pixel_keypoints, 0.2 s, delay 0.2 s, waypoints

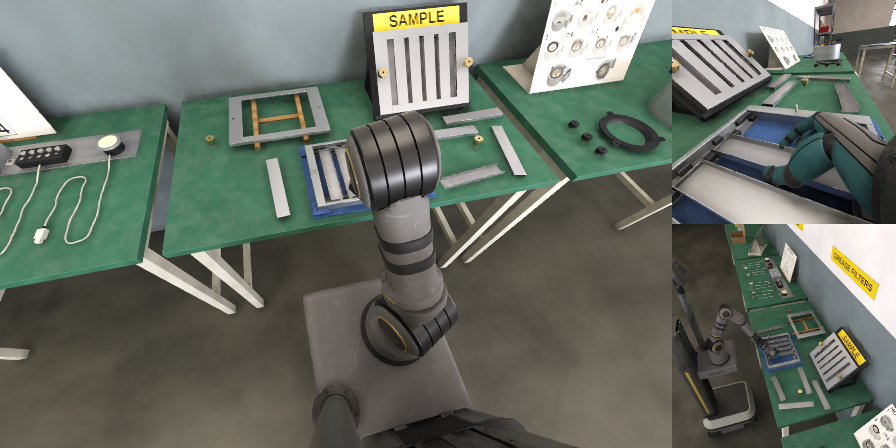R 135 -180 773, -19 -32 93, 97 -18 13, 19, tips 14 17 104, 13 61 105, 6 37 53. Base. Camera 601, 0 -50 -86

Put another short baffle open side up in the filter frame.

R559418500536412499550409501t500497500i500503500m500500500 B500499500
